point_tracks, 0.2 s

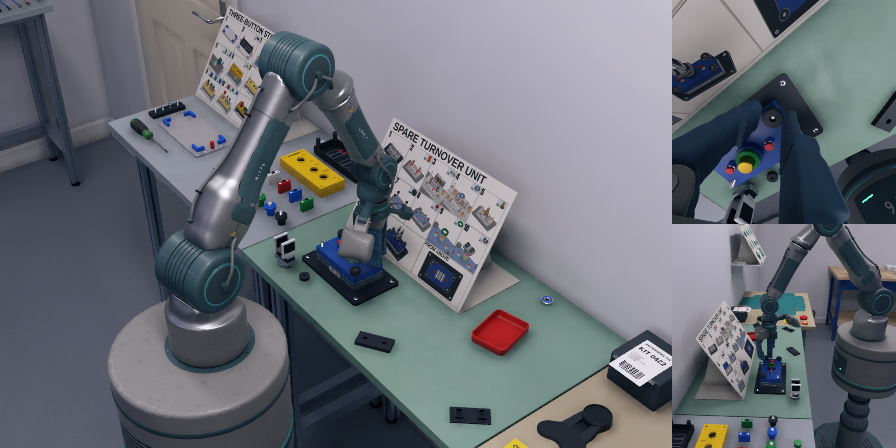R 87 83 2088, 3 82 58, -29 56 -78, 29. Base. Camera 2218, -2 -81 -58
0: (373.3, 216.3, 2.019)
1: (376.2, 253.3, 2.107)
2: (370.6, 266.1, 2.069)
base: (0.000, 0.000, 0.000)

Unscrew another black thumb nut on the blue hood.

0: (370.6, 214.3, 2.021)
1: (378.2, 253.1, 2.103)
2: (362.9, 262.4, 2.076)
